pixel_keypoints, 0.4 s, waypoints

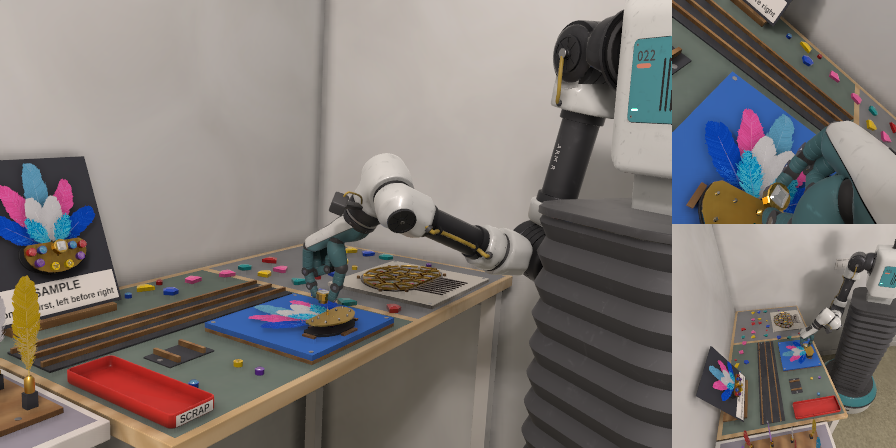R -20 114 1136, -4 98 18, -80 -13 58, 10, tips 15 30 124, 15 64 125, 6 45 62, -10 43 56, -22 41 51. Base. Camera 391, 4 -98 -18

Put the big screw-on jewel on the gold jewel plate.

R490494496492601499483597494t501513497i502489496m500499501r500500500l501499501 B500501500
